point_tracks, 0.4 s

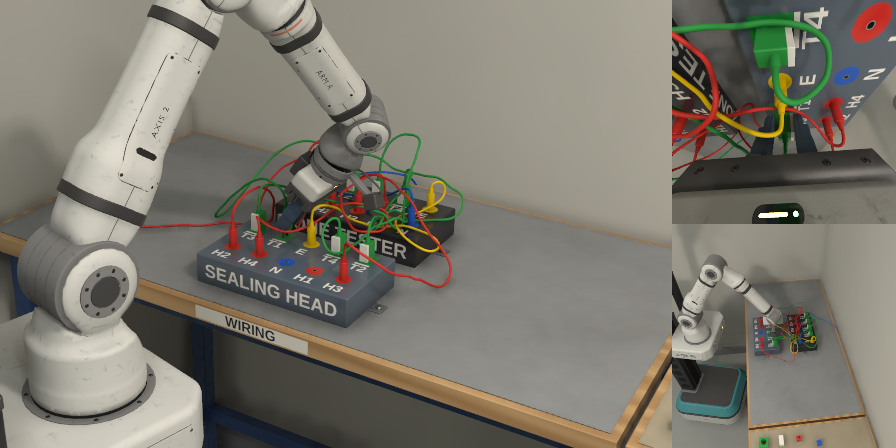R -73 -8 1679, -51 62 60, -50 36 -79, 24. Base. Camera 805, 2 -90 -43
0: (327.1, 168.9, 1.606)
1: (296.3, 213.3, 1.696)
2: (281.5, 223.2, 1.662)
base: (0.000, 0.000, 0.000)

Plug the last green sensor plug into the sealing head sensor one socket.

0: (326.9, 171.9, 1.609)
1: (292.4, 218.8, 1.689)
2: (285.6, 223.4, 1.673)
